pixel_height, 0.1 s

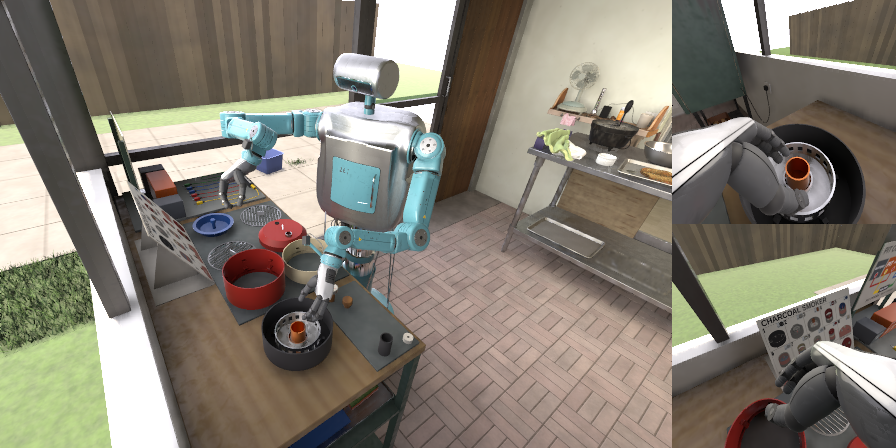R -289 508 877, 11 77 -63, -92 32 23, 26, tips 15 26 124, 21 67 125, 4 67 125. L -56 712 655, -56 82 -10, -29 -8 95, 51, tips 16 -13 124, 21 -80 126, 4 -79 125. Base. Camera 832, 3 55 84, 100 -5 0

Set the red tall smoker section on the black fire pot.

R231215278502499499501t500500500i500500500m500500500 L297294134507482500500t500500500i500499500m500500500
